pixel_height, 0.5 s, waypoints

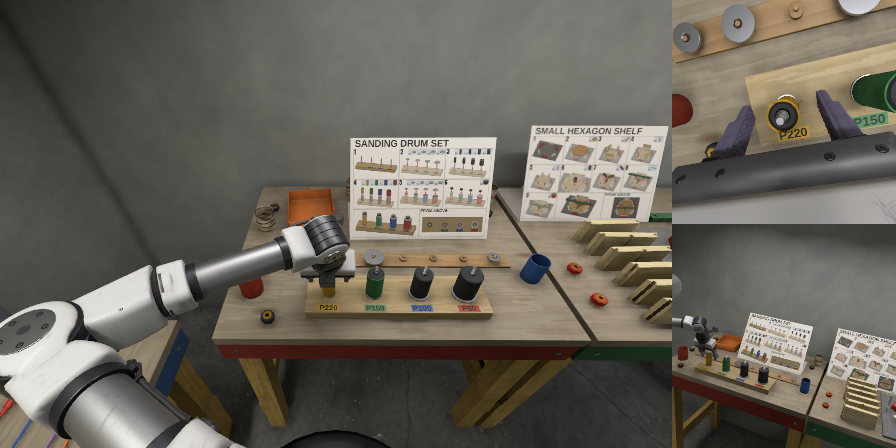R -17 545 434, 0 92 39, 100 0 0, 71. Base. Head 0 41. Camera 633, 0 66 75, 100 0 0

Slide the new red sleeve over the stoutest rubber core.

R319259144 B500500500 E500500
